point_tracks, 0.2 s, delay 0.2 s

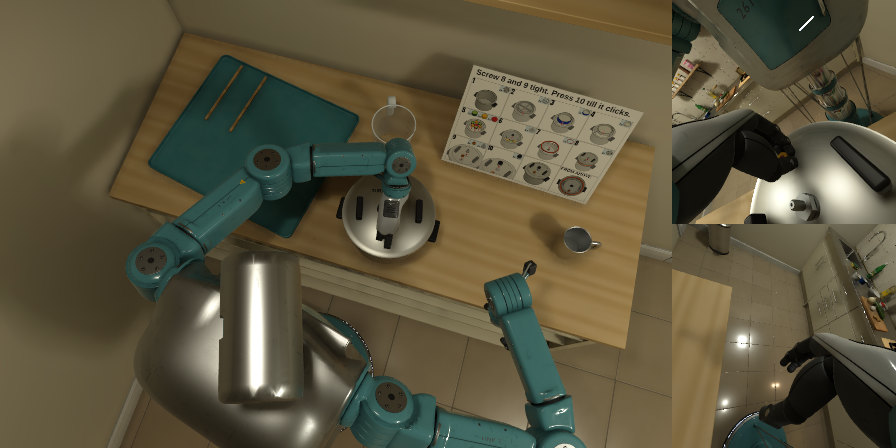R 359 217 1128, -11 5 99, 54 84 2, 66, tips 15 7 124, 21 88 125, 4 88 125. L 120 14 1260, 5 30 95, 11 -95 30, 6, tips 18 -41 123, 23 -55 122, 6 -68 125. Base. Camera 1395, -5 -30 -95
0: (524.0, 330.4, 1.009)
1: (487.4, 305.2, 1.127)
2: (508.3, 338.0, 1.129)
3: (0.015, 0.007, 0.124)
4: (0.021, 0.088, 0.125)
5: (0.004, 0.088, 0.125)
10: (385.9, 213.0, 1.146)
11: (384.4, 223.8, 1.264)
12: (383.5, 233.7, 1.256)
13: (0.018, -0.041, 0.123)
14: (0.023, -0.055, 0.122)
15: (0.006, -0.068, 0.125)
base: (0.000, 0.000, 0.000)

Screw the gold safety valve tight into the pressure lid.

0: (524.2, 330.7, 1.009)
1: (487.6, 305.5, 1.127)
2: (508.4, 338.1, 1.129)
3: (0.014, 0.006, 0.124)
4: (0.021, 0.087, 0.125)
10: (387.1, 213.8, 1.145)
11: (381.2, 224.1, 1.264)
12: (388.6, 234.5, 1.255)
13: (0.019, -0.037, 0.123)
14: (0.023, -0.058, 0.122)
15: (0.007, -0.072, 0.125)
base: (0.000, 0.000, 0.001)
